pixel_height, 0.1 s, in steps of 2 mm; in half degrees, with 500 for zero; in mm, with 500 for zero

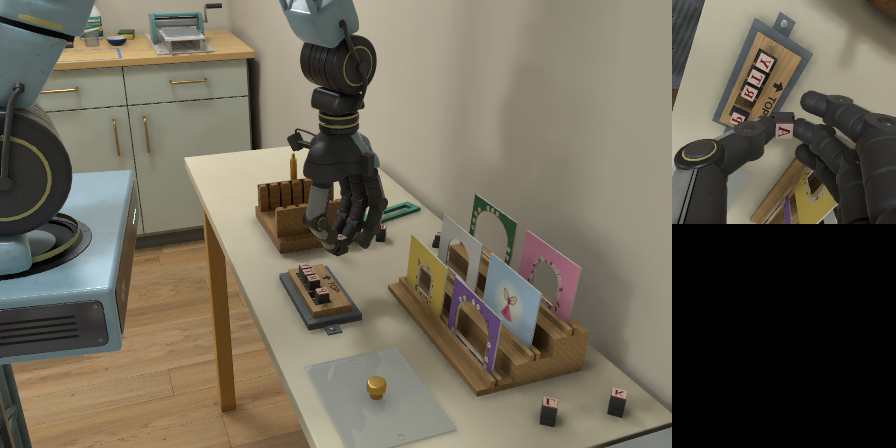R 10 467 943, 2 100 3, 69 -3 72, 13, tips 0 -19 177, 30 24 178, 0 17 179, -30 24 178. Camera 1378, 0 43 90, 100 -1 0

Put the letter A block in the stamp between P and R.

R326244452498534501487t500509497i500500501m500485494r500500501
